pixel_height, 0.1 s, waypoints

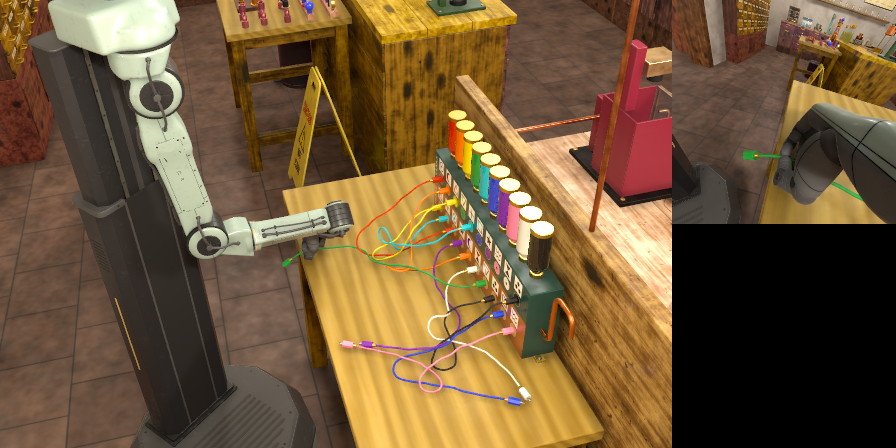R -171 1333 1599, -34 94 -3, -8 0 100, 0, tips 22 45 128, 25 61 130, 8 52 85, -13 49 76. Base. Camera 1331, -4 61 79, 100 6 0

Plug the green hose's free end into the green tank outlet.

R304252000500501500500t503521489i505481486m500500495r500501496 B500500500
